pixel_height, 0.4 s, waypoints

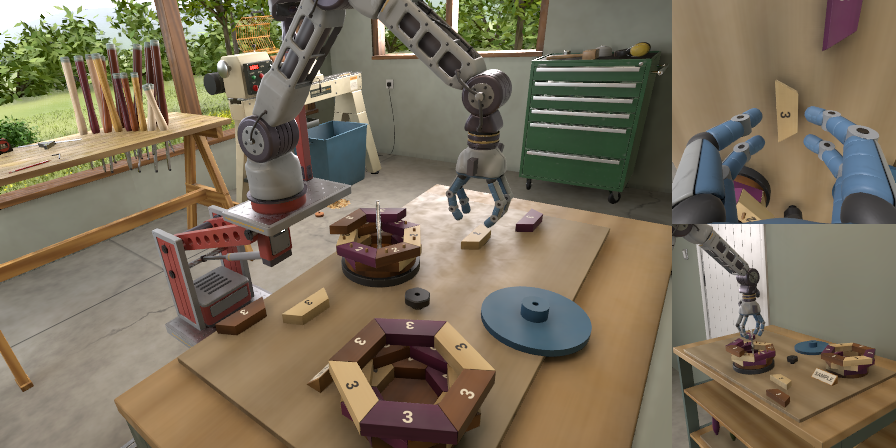R 270 394 817, -1 100 1, 76 1 -65, 47, tips 18 -31 146, 18 31 146, -18 32 146, -18 -32 146. Base. Camera 472, -4 43 90, 100 8 0

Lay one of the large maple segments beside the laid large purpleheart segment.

R478223057500500499500t500500500i500499500m500499500r500501500 B500500500
